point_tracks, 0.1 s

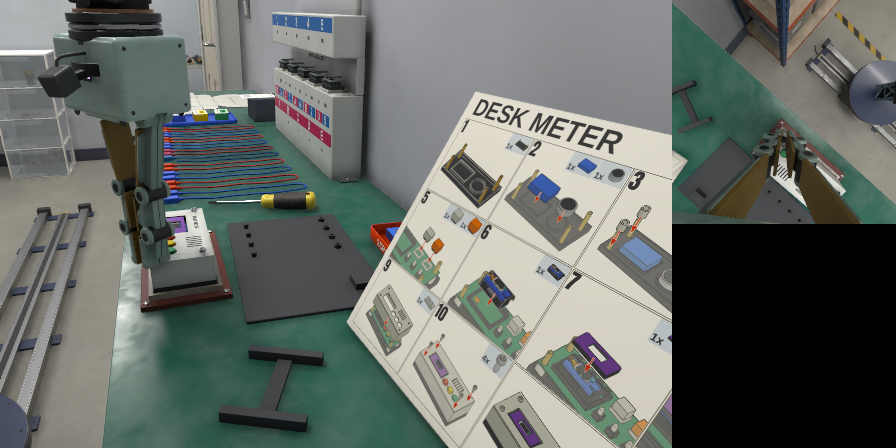R -227 26 607, -1 92 40, -80 -25 55, 8. Base. Camera 346, 1 -92 -40
0: (133.8, 148.0, 0.559)
1: (155.2, 247.5, 0.599)
2: (141.4, 241.2, 0.614)
base: (0.000, 0.000, 0.000)

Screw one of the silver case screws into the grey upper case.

0: (131.8, 147.2, 0.562)
1: (149.5, 247.4, 0.599)
2: (143.5, 239.1, 0.620)
